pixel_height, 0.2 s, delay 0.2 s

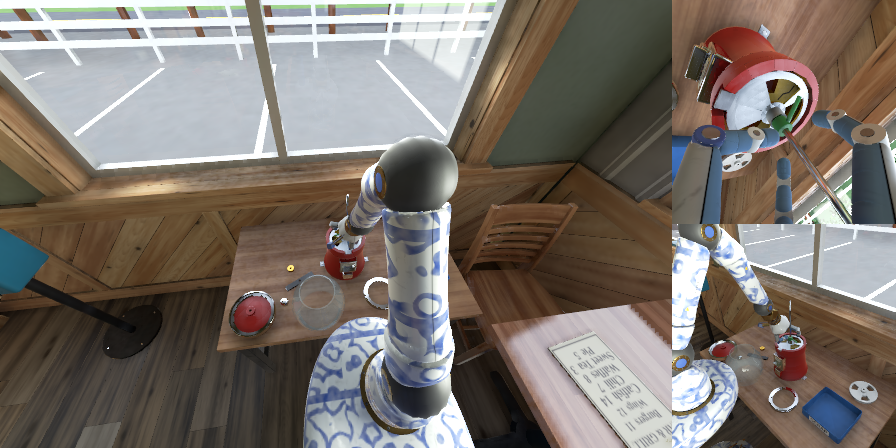R 40 654 535, -11 84 54, -15 -55 82, 53, tips 0 -14 133, 38 22 146, -39 22 146. Base. Head -7 49. Camera 882, 0 75 66, 100 0 0

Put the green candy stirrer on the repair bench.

R345233207500500500501t500500500i500500500m500500500 B500500500
